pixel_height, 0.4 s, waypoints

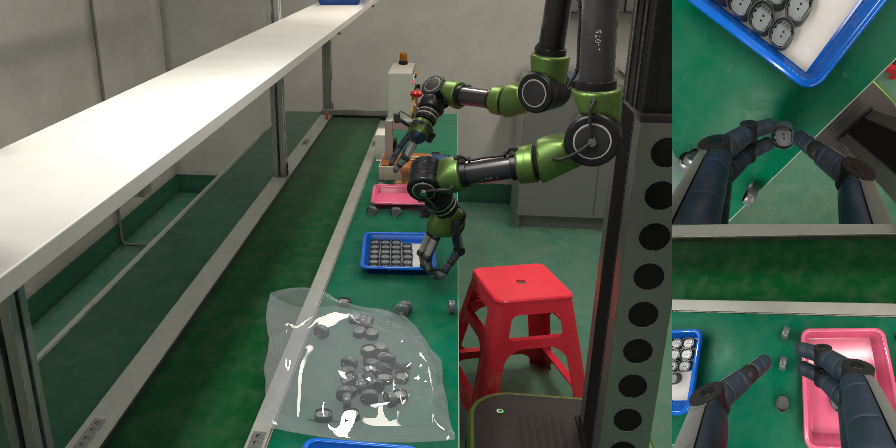R 164 597 2020, -52 85 1, 2 0 100, 26, tips 0 -22 145, 12 21 147, -12 21 147. L 223 700 1532, -10 99 4, 89 7 44, 19, tips 0 19 145, 12 -17 146, -12 -18 147. Base. Camera 749, -1 36 93, 100 2 0

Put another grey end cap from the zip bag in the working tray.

R396164152500500500501t500500500i500500500m500500500 L424237077510533536485t500493498i500506498m500505498 B500500500
